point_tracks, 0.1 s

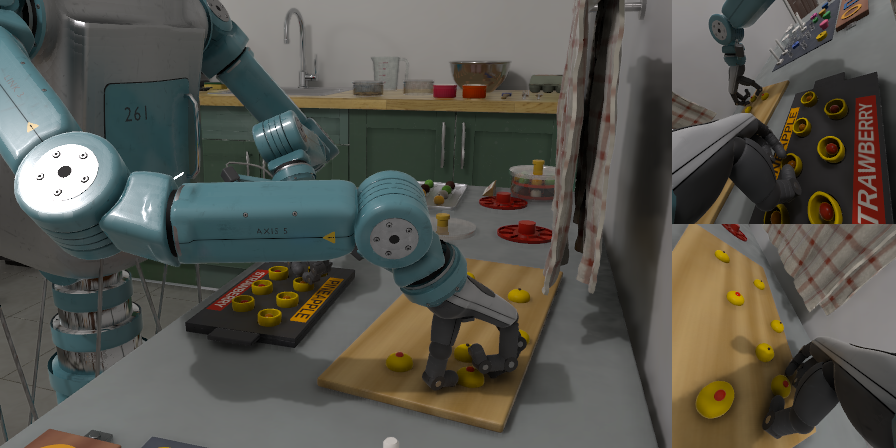R 143 168 642, 1 96 27, 94 -10 33, 22, tips 17 21 106, 17 72 108, 6 43 74. L -44 83 890, 1 96 27, -50 -24 83, 5, tips 17 -30 106, 19 -58 107, 7 -43 71. Base. Camera 346, -1 -96 -27
0: (478.3, 276.3, 0.609)
1: (454.3, 387.7, 0.635)
2: (488.7, 380.3, 0.649)
3: (0.017, 0.021, 0.106)
4: (0.017, 0.072, 0.108)
5: (0.006, 0.043, 0.074)
10: (303.3, 200.1, 0.857)
11: (300.9, 277.8, 0.900)
12: (309.0, 283.3, 0.879)
13: (0.017, -0.030, 0.106)
14: (0.019, -0.058, 0.107)
15: (0.007, -0.043, 0.071)
base: (0.000, 0.000, 0.000)

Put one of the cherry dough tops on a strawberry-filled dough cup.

0: (477.8, 278.4, 0.610)
1: (455.4, 389.3, 0.636)
2: (486.7, 382.6, 0.649)
3: (0.017, 0.022, 0.106)
4: (0.017, 0.068, 0.108)
5: (0.006, 0.043, 0.073)
10: (305.0, 197.0, 0.855)
11: (300.6, 273.6, 0.904)
12: (312.8, 281.8, 0.872)
13: (0.016, -0.020, 0.107)
14: (0.017, -0.071, 0.107)
15: (0.007, -0.043, 0.073)
